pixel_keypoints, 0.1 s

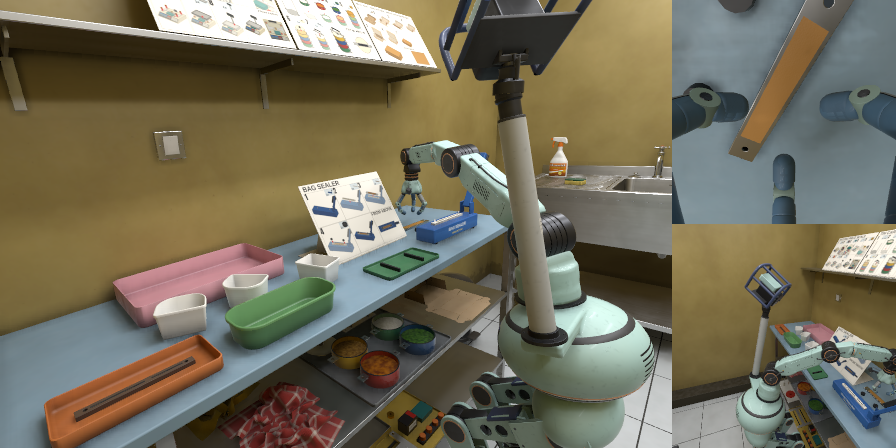R 342 -50 1557, 7 97 24, -65 -14 75, 55, tips 0 -35 137, 31 18 137, -31 18 137. Base. Camera 435, -7 -96 -25

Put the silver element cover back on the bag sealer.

R574446502582487500567483506t500500500i500500500m500501500 B500500500
